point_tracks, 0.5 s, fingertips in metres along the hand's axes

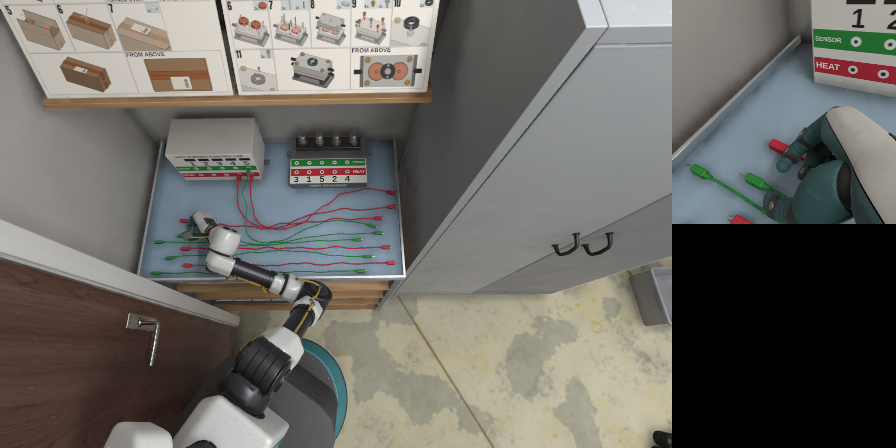R -484 28 1214, -67 40 63, -21 -91 35, 11, tips 14 29 125, 15 65 125, 7 44 74, -10 40 66, -21 39 59. Base. Camera 2094, -1 -34 -94
0: (205.0, 216.6, 1.139)
1: (189.3, 235.6, 1.209)
2: (188.6, 227.1, 1.220)
3 thumb: (0.014, 0.029, 0.125)
4 index: (0.015, 0.065, 0.125)
5 middle: (0.007, 0.044, 0.074)
6 ring: (-0.010, 0.040, 0.066)
7 little: (-0.021, 0.039, 0.059)
base: (0.000, 0.000, 0.000)

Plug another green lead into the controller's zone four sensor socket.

0: (198.5, 218.1, 1.160)
1: (183.4, 236.7, 1.230)
2: (182.7, 228.3, 1.241)
3 thumb: (0.015, 0.029, 0.125)
5 middle: (0.006, 0.044, 0.075)
